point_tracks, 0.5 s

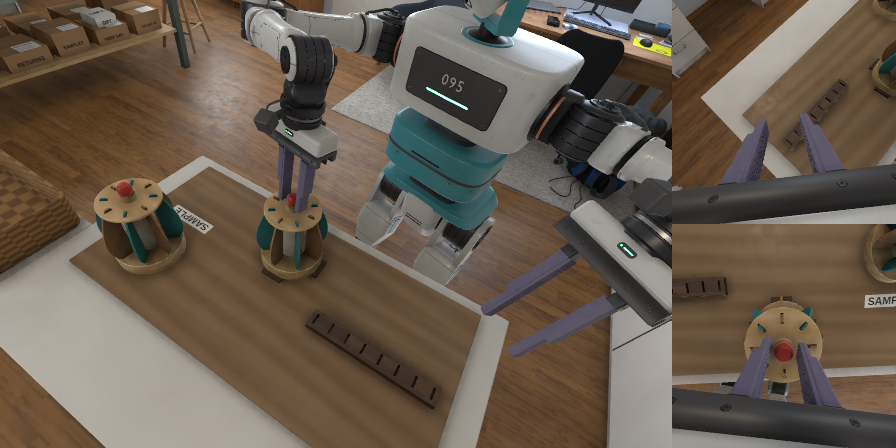R -83 -48 652, -17 70 69, -73 -56 39, 36. L 212 129 422, -64 64 44, -32 -73 60, 44. Base. Camera 656, 11 -66 -75
0: (297.6, 144.3, 0.569)
1: (302.0, 205.8, 0.641)
2: (282.1, 190.3, 0.663)
10: (599.5, 271.0, 0.369)
11: (490.1, 303.7, 0.441)
12: (522.2, 350.9, 0.402)
base: (0.000, 0.000, 0.000)

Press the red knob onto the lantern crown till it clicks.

0: (297.8, 142.4, 0.566)
1: (295.5, 199.3, 0.645)
2: (288.4, 193.8, 0.653)
